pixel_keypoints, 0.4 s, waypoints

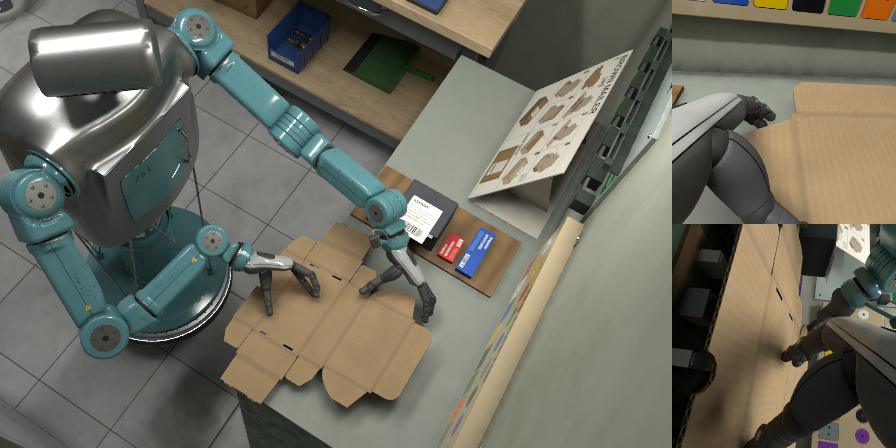R -97 168 1425, 36 90 23, 92 -38 6, 92, tips 12 -8 124, 20 97 127, 4 102 125. L 125 181 1414, -39 87 30, -92 -40 -3, 96, tips 15 28 114, 21 -121 114, 4 -121 116. Base. Camera 2209, 8 -47 -88

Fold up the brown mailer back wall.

R435542500431629501480598502t503499500i500506499m500501500 L570575486t501500500i500499500m500500500 B500500500
